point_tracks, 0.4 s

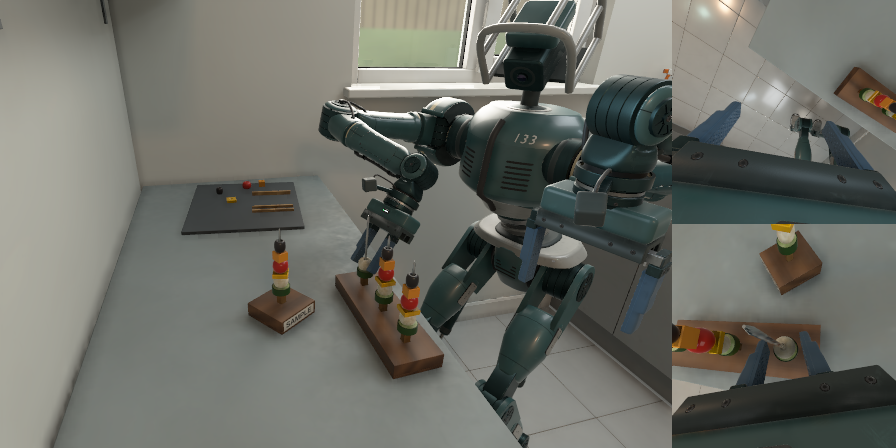R 58 75 855, -51 86 2, -57 -35 75, 42. L 277 81 498, -3 91 42, -59 -35 72, 110. Base. Camera 508, 3 -91 -42
0: (395.3, 209.0, 0.853)
1: (374.1, 267.4, 0.832)
2: (354.9, 254.4, 0.878)
10: (604.8, 196.1, 0.447)
11: (523.2, 268.5, 0.544)
12: (636.0, 322.0, 0.451)
base: (0.000, 0.000, 0.000)

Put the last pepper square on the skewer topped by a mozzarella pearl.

0: (399.9, 202.5, 0.856)
1: (378.9, 260.6, 0.835)
2: (359.6, 248.0, 0.881)
10: (604.7, 196.0, 0.447)
11: (523.2, 268.4, 0.544)
12: (636.0, 321.9, 0.450)
